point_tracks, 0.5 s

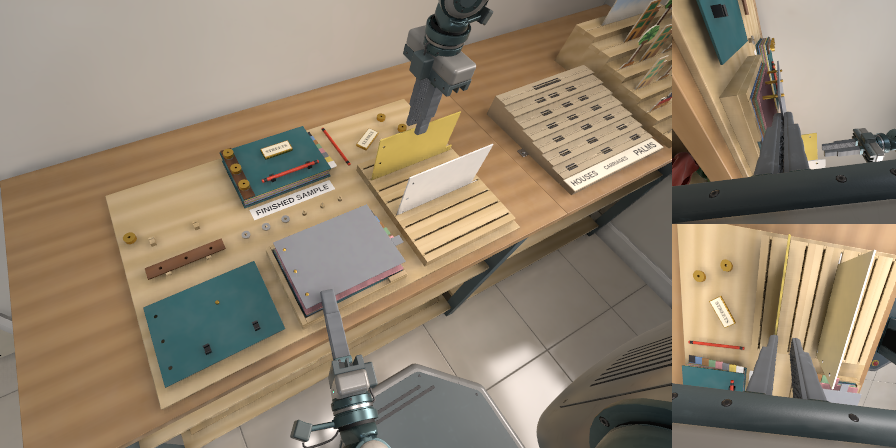R 164 -203 743, -6 54 84, 48 76 -45, 18. L -14 132 656, -22 -83 51, 6 -54 -84, 2. Base. Camera 695, 6 -53 -84
0: (433.3, 69.5, 0.641)
1: (411.0, 116.4, 0.751)
2: (421.8, 128.4, 0.734)
10: (342.8, 366.8, 0.595)
11: (327.4, 295.1, 0.647)
12: (326.9, 299.5, 0.665)
base: (0.000, 0.000, 0.000)

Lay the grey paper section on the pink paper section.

0: (442.7, 61.0, 0.657)
1: (419.7, 108.0, 0.767)
2: (430.4, 119.6, 0.750)
10: (342.5, 367.2, 0.595)
11: (327.1, 295.6, 0.648)
12: (326.7, 299.7, 0.665)
